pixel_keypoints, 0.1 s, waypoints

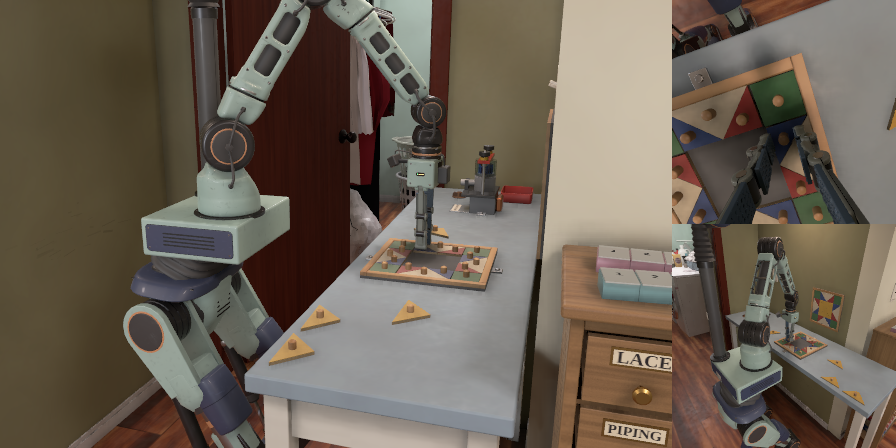R 196 30 1479, 0 96 27, 37 -25 89, 28. Base. Camera 461, 0 -96 -27

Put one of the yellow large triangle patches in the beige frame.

R588431498 B500500500
